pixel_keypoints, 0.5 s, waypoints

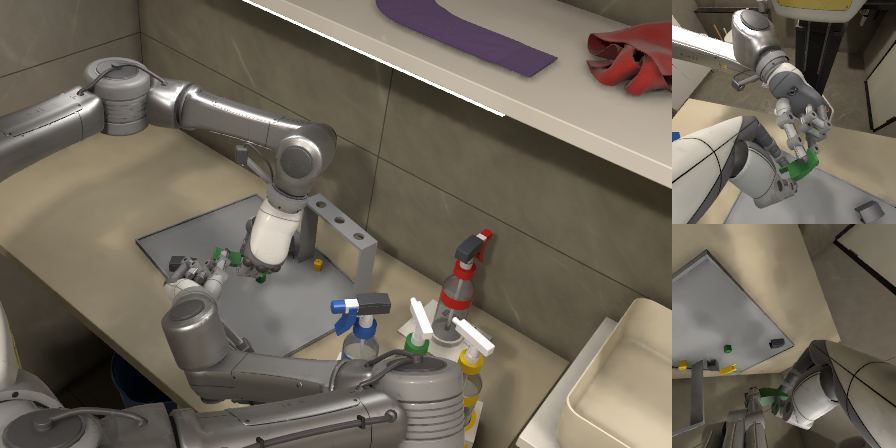R -197 58 1165, 32 -64 69, -74 28 61, 1, tips 16 37 134, 17 61 136, 7 48 68, -11 47 60. L -155 60 1175, -39 34 85, 11 -91 41, 7, tips 16 -33 134, 17 -66 136, 7 -47 71, -11 -44 62. Base. Camera 976, 10 -77 -63

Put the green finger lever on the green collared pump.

R348628500388547498376553502t499494500i499508500m500500502r500499501 L429518500409544499406560501t502478492i504522491m500500497r500497498 B501500500
